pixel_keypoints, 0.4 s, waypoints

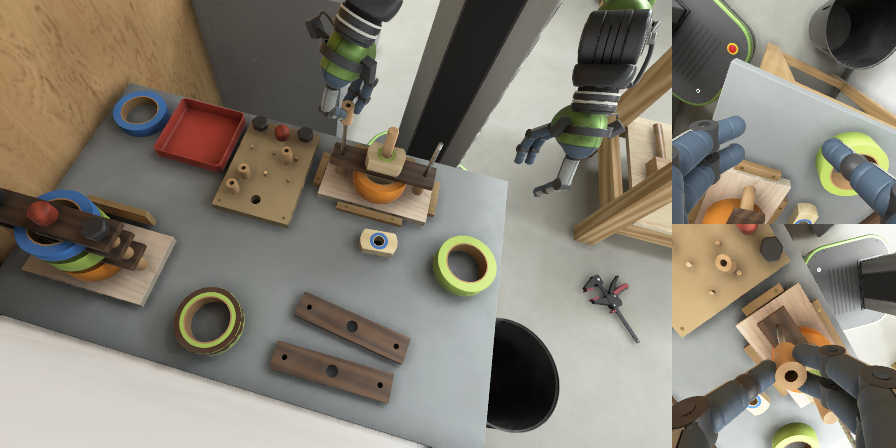R 17 -194 631, 0 34 94, 69 -68 25, 10, tips 0 -12 144, 12 15 146, -12 14 146. L 365 -94 695, -17 49 85, 8 87 -49, 57, tips 0 37 145, 12 -36 147, -12 -37 147. Base. Camera 1521, 6 -42 -91

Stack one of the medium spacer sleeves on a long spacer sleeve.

R510255518505339517513329513t500516493i500484493m500486494 L742354500703451498687397502t500500500i500499500m500500500 B500501500
